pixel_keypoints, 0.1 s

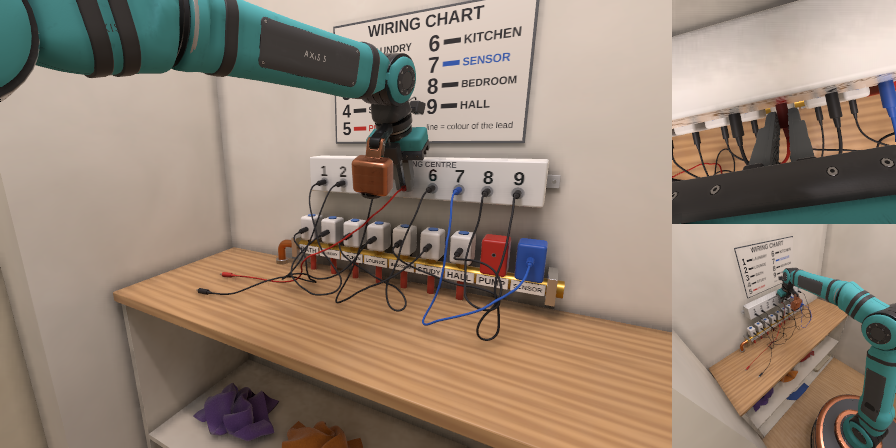R 146 -85 776, 26 75 60, 86 11 -50, 12. Camera 366, -2 -97 -25

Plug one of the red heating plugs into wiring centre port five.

R558363499558438502577439496
